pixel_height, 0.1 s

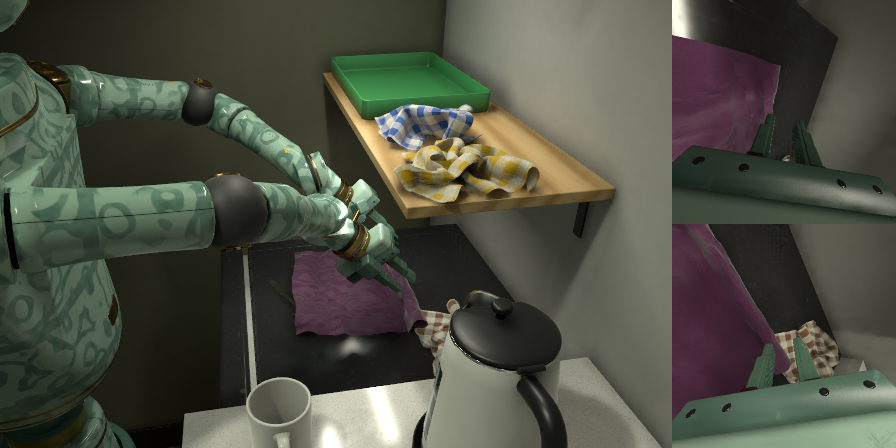R 115 602 867, 70 70 14, 72 -68 -15, 26. L 90 600 1034, 69 72 10, 71 -70 10, 26. Base. Camera 679, -1 48 87, 100 1 0

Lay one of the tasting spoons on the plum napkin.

R395274091501500500507 L376229092500500500507 B500500500
